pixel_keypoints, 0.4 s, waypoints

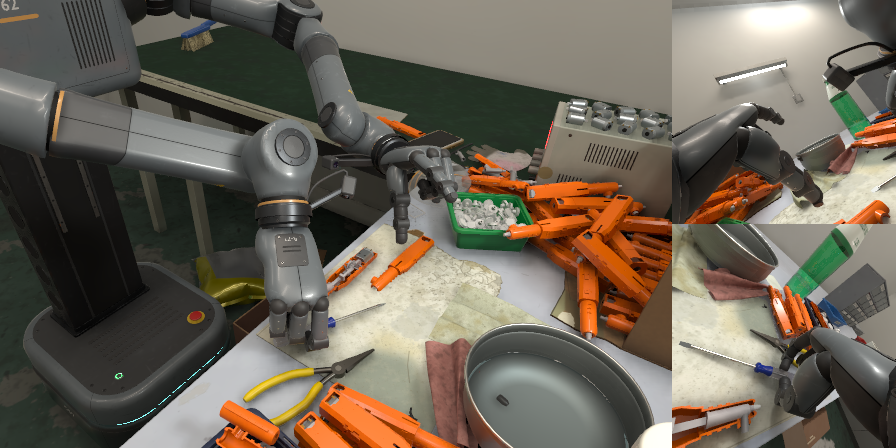R -43 137 551, -10 86 49, 25 50 -83, 0, tips 17 34 107, 25 56 109, 6 45 64, -14 43 56. L 129 -10 610, 27 90 -35, -34 42 84, 73, tips 33 14 121, 30 -110 121, 6 -40 65, -13 -38 59. Camera 1192, 2 -82 -57

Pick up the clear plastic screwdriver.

R473546497t503513494i499486490m500500500r500500500 L566376500577509503614462497t500500500i500500500m500500500r500500500
